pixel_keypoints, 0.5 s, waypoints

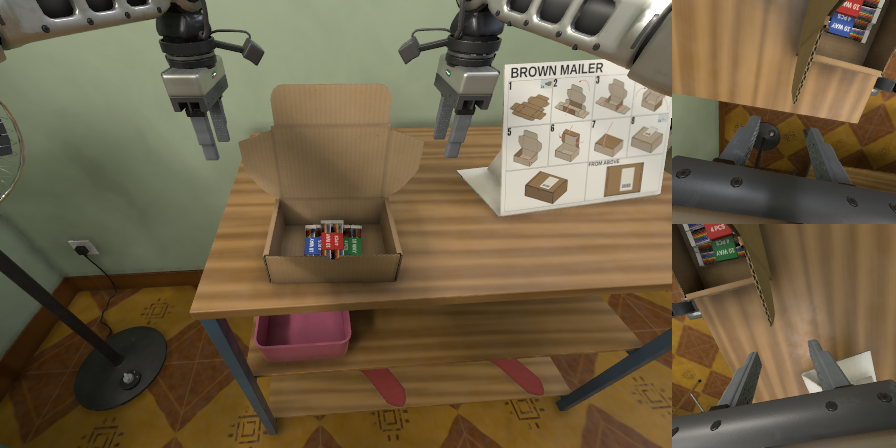R 188 -142 494, 0 74 67, -2 -67 74, 57. L -201 -137 489, 0 75 67, 2 67 -75, 56. Base. Head 0 42. Camera 411, 0 -74 -67

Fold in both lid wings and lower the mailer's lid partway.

R586263498 L402266504413398504421368503 B500500500
